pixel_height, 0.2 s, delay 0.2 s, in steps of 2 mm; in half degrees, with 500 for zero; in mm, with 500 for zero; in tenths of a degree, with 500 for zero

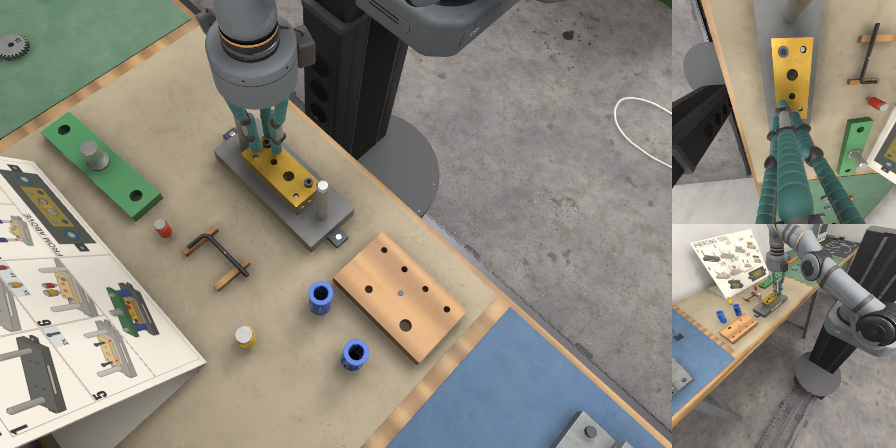R -73 614 391, 0 100 0, -8 0 -100, 20. Base. Camera 1564, 4 92 39, 100 -5 0

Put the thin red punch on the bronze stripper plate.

R263144485500489500500
